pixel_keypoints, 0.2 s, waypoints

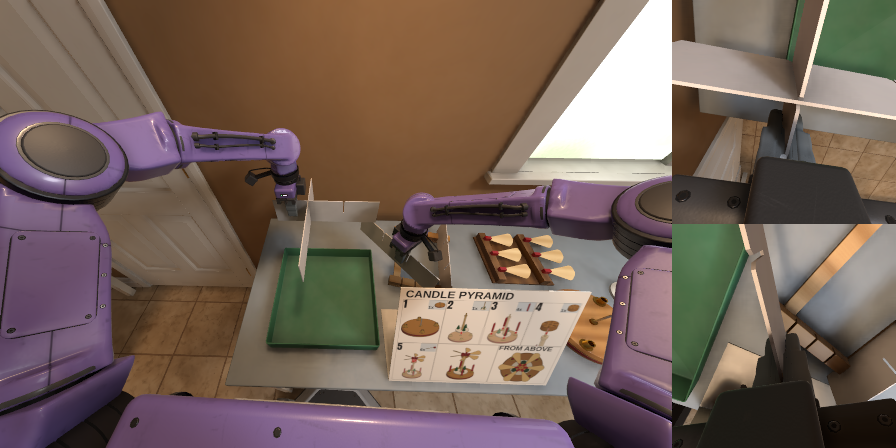R 202 102 693, 0 64 77, 79 -47 39, 6. L -128 -40 671, 0 64 77, -3 77 -64, 6. Base. Camera 744, 0 -64 -77

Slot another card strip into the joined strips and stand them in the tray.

R562516493552554496555548493 L450431499456481504457476495 B500500500
